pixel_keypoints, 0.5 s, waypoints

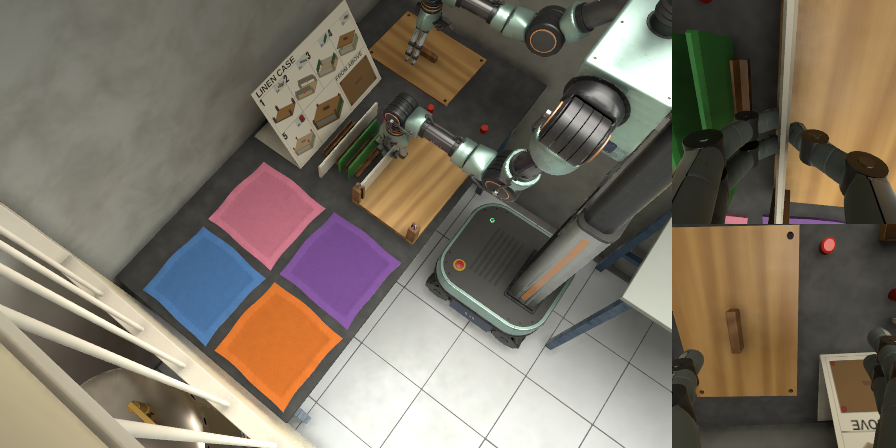R 267 -544 1703, 3 38 93, -62 73 -28, 126, tips 0 -75 146, 12 74 147, -12 74 147. L 160 -211 1673, -2 33 94, 77 60 -19, 2, tips 0 10 145, 12 -9 146, -12 -9 146. Base. Camera 2368, -2 -38 -93

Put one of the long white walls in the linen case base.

R592186500601205500573252500 L558365506555396506551392505t500476487i500520490m500520490
